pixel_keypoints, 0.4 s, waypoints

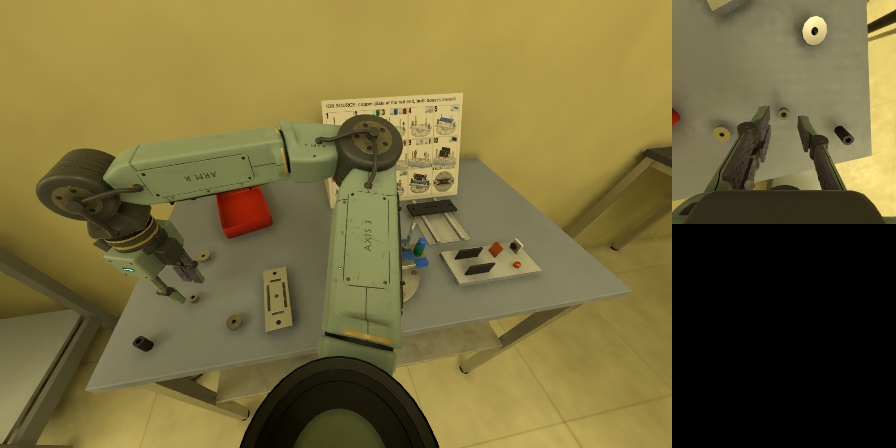R -305 124 463, 1 70 71, -14 70 -70, 36. Base. Head 2 45. Camera 1329, 0 -70 -71

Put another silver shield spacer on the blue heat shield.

R325556576362588560347623565 B500500500
